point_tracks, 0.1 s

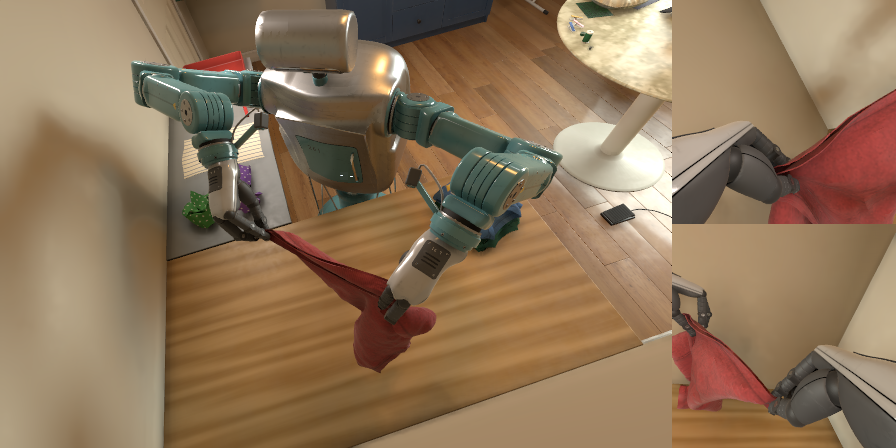R -132 16 573, 50 66 56, -24 73 -64, 0, tips 16 39 124, 22 51 126, 4 44 124. L 81 120 487, -20 61 77, 54 -59 61, 0, tips 15 -37 125, 22 -51 126, 5 -50 126. Base. Camera 818, -12 -54 -83
0: (213.0, 182.8, 0.506)
1: (263.1, 227.9, 0.580)
2: (258.8, 236.3, 0.567)
3: (0.016, 0.039, 0.124)
4: (0.022, 0.051, 0.126)
5: (0.004, 0.044, 0.124)
10: (420.2, 261.2, 0.395)
11: (391.3, 297.6, 0.493)
12: (385.6, 307.4, 0.481)
13: (0.015, -0.037, 0.125)
14: (0.022, -0.051, 0.126)
15: (0.005, -0.050, 0.126)
base: (0.000, 0.000, 0.000)

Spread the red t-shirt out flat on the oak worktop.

0: (220.0, 195.5, 0.531)
1: (266.1, 238.3, 0.604)
2: (261.8, 246.4, 0.591)
3: (0.020, 0.077, 0.102)
4: (0.018, 0.024, 0.111)
5: (0.006, 0.034, 0.117)
10: (416.5, 271.8, 0.422)
11: (389.9, 306.4, 0.518)
12: (384.5, 315.8, 0.506)
13: (0.020, -0.078, 0.102)
14: (0.017, -0.023, 0.111)
15: (0.005, -0.037, 0.118)
